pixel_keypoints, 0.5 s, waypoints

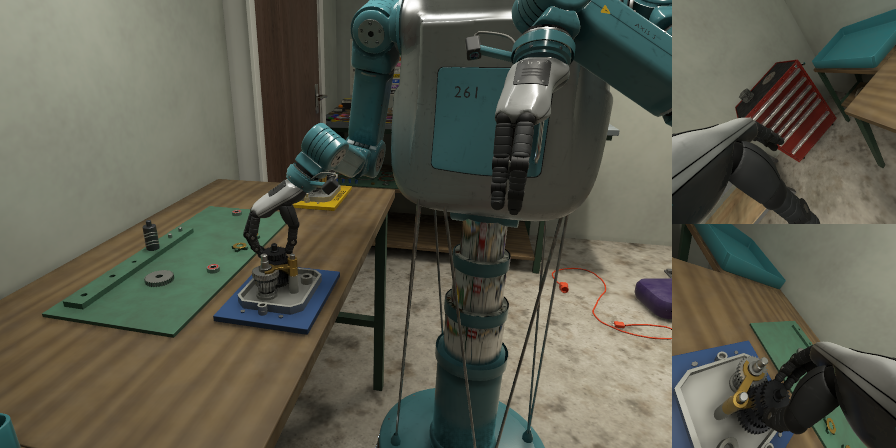R -122 48 913, 0 93 37, -99 4 -11, 38, tips 15 19 124, 24 71 125, 6 72 125. L 198 -45 531, 2 93 37, 40 -34 85, 96, tips 15 12 123, 21 -106 124, 4 -106 125. Base. Camera 471, -2 -93 -37

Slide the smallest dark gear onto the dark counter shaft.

R433435494453522495420525493t500496500i500504500m500504500 B500500500
